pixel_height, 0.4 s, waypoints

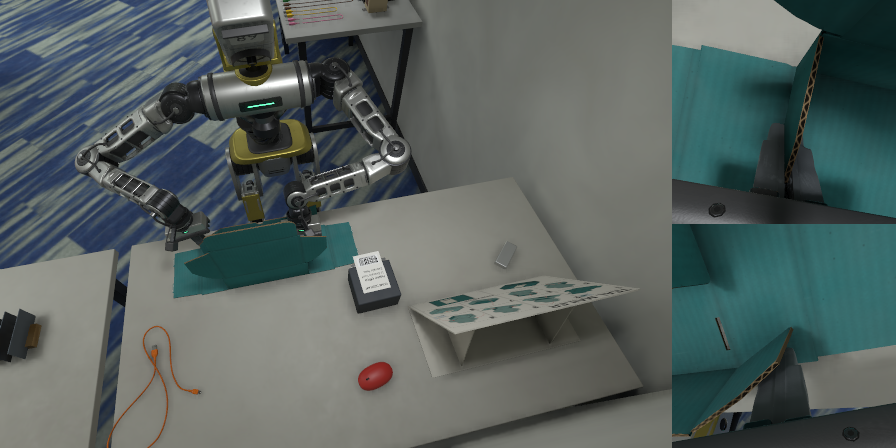R -401 950 528, 23 97 -4, -96 21 -20, 0. L -97 961 504, 7 93 -35, -98 0 -19, 3. Base. Camera 979, 0 84 53, 100 0 0

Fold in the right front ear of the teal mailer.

R223253028517496503500 L305253006503500501501 B500500500
